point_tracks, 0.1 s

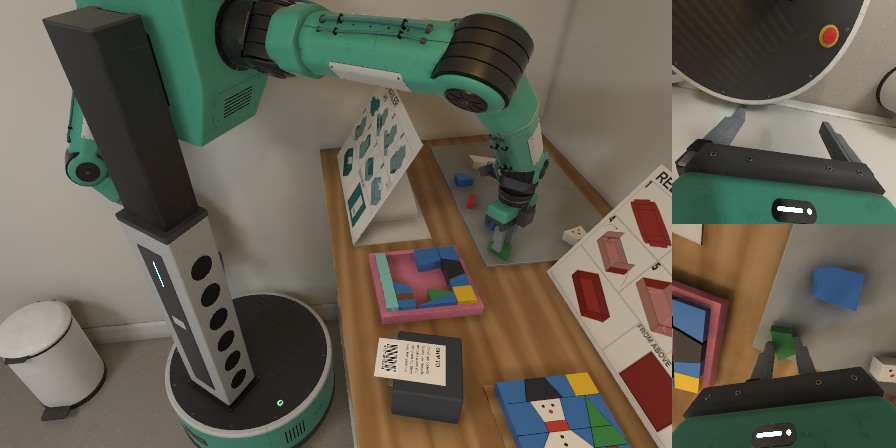R 377 41 1012, 4 77 63, 80 -41 44, 28. L -465 174 1598, 5 78 63, -99 11 -6, 110. Base. Camera 1593, -5 -77 -63
0: (513.0, 198.3, 0.936)
1: (495.1, 245.9, 1.001)
2: (508.7, 236.8, 1.022)
10: (196.4, 246.8, 1.522)
11: (186.0, 273.9, 1.594)
12: (222.9, 269.7, 1.601)
base: (0.000, 0.000, 0.000)

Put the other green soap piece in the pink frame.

0: (515.8, 187.1, 0.917)
1: (498.4, 235.8, 0.984)
2: (510.4, 227.8, 1.003)
10: (196.4, 246.8, 1.522)
11: (186.0, 273.9, 1.594)
12: (222.8, 269.7, 1.601)
